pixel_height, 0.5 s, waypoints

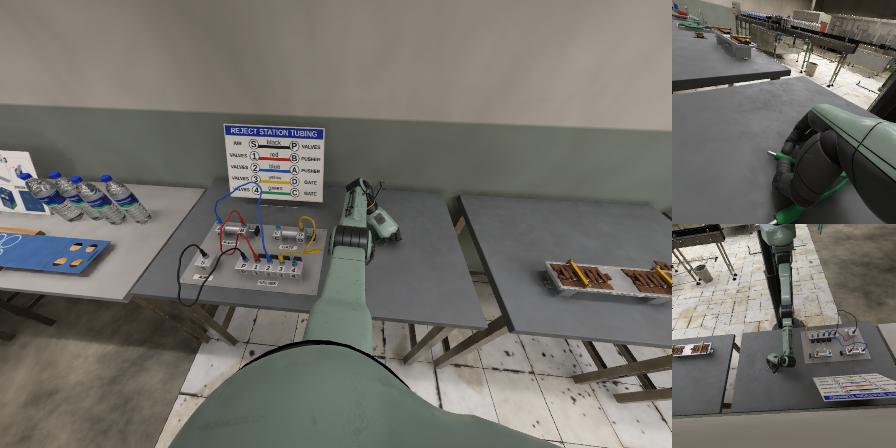R 237 737 601, 36 91 19, 47 -1 -88, 0, tips 22 42 128, 25 66 130, 8 53 77, -13 50 68. Base. Head -15 48. Camera 737, 0 74 67, 100 0 0

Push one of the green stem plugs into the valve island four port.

R389227037497483515500t503514493i502488493m500502497r500501498 B500500500
